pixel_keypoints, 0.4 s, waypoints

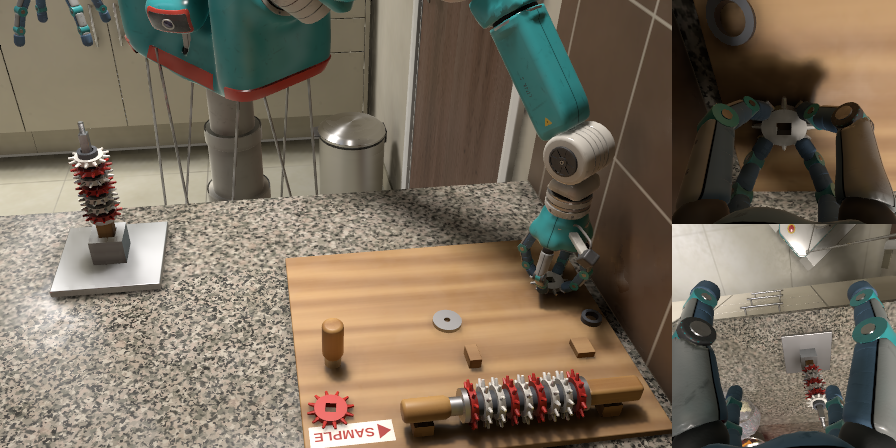R -431 -312 1089, 0 81 59, 71 41 -57, 126, tips 0 -73 123, 72 0 123, 0 72 123, -72 0 123. L 318 79 1020, 1 80 59, -63 46 -62, 35, tips 0 24 123, 24 0 123, 0 -24 123, -25 0 123. Base. Camera 1568, 0 -81 -59

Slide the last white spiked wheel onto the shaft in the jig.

R210113500 L729460483707571489719551480t500486493i479500491m500521490r521500491 B500500500
